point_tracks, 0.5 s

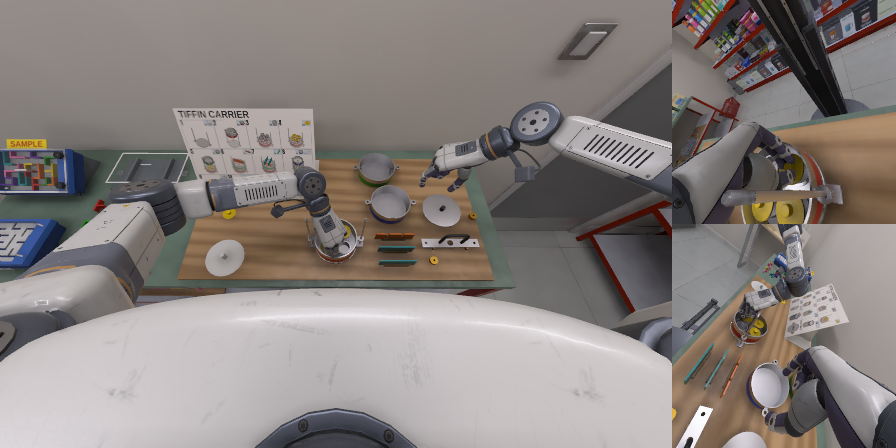R 268 -102 594, -1 45 89, -98 -19 9, 38, tips 15 10 124, 15 84 126, 6 43 74, -10 40 66, -21 39 60. L -27 64 693, 0 40 92, -51 -79 34, 5, tips 15 -36 125, 24 -56 126, 7 -57 125, -10 -42 58, -22 -42 52. Base. Head 0 63. Camera 718, 0 -45 -89
0: (458.7, 151.1, 0.487)
1: (447.5, 186.4, 0.591)
2: (425.0, 182.7, 0.596)
3: (0.015, 0.010, 0.124)
4: (0.015, 0.084, 0.126)
5: (0.006, 0.043, 0.074)
6: (-0.010, 0.040, 0.066)
7: (-0.021, 0.039, 0.060)
10: (324.7, 229.3, 0.583)
11: (324.3, 240.5, 0.697)
12: (328.4, 247.2, 0.688)
13: (0.015, -0.036, 0.125)
14: (0.024, -0.056, 0.126)
15: (0.007, -0.057, 0.125)
16: (-0.010, -0.042, 0.058)
17: (-0.022, -0.042, 0.052)
base: (0.000, 0.000, 0.000)
head: (0.001, 1.101)

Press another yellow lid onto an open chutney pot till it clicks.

0: (458.6, 151.1, 0.487)
1: (447.4, 186.4, 0.592)
2: (425.0, 182.7, 0.597)
7: (-0.021, 0.039, 0.059)
10: (324.9, 231.6, 0.594)
11: (324.9, 242.9, 0.708)
12: (328.1, 248.1, 0.701)
13: (0.015, -0.045, 0.122)
14: (0.023, -0.052, 0.124)
15: (0.006, -0.052, 0.123)
16: (-0.010, -0.041, 0.058)
17: (-0.021, -0.042, 0.052)
